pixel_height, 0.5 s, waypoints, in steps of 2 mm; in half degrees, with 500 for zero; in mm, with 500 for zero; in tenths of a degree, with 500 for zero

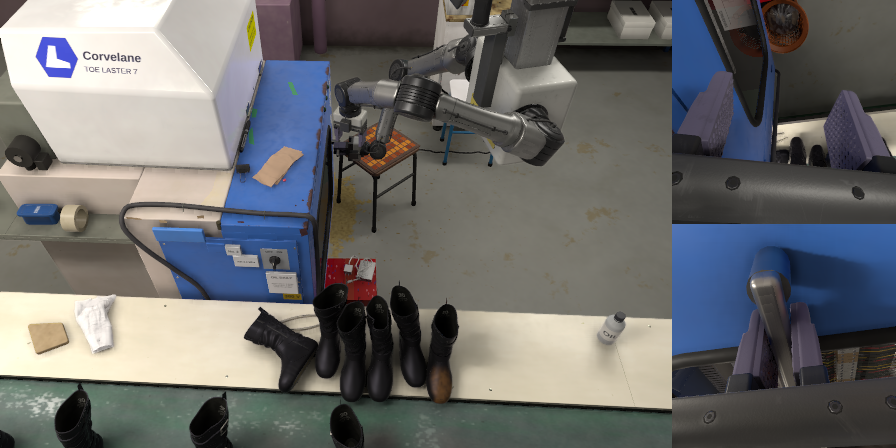R -32 1457 1747, -100 0 7, 0 100 0, 14. L 21 1104 1375, 1 100 0, 91 -1 -40, 70. Base. Camera 2217, -2 74 67, 100 2 0

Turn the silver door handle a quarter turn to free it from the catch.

R339147380500502500486 L349137557500500500500 B500500500
